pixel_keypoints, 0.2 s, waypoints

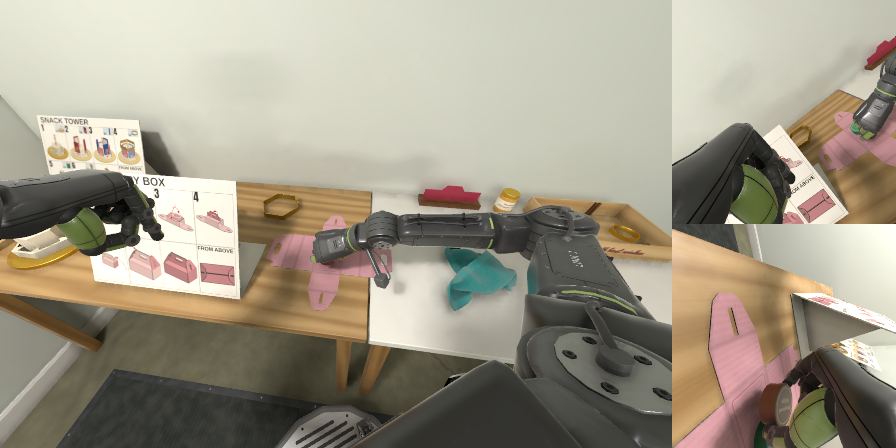R -27 89 637, -14 22 97, -97 18 -18, 29, tips 15 16 124, 15 74 125, 6 45 63, -10 42 56, -22 42 51. L -257 14 316, 9 53 85, -21 84 -50, 0, tips 21 -44 80, 18 -48 125, 6 -44 74, -10 -40 66, -22 -39 59. Base. Head -24 43. Camera 544, 0 -73 -68

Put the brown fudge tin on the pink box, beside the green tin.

R494539500495544498484547502t500519496i502482496m500499500r500500500l501500500 L219422499t500500500i500500500m500501500r500500501l500500500 B500500500
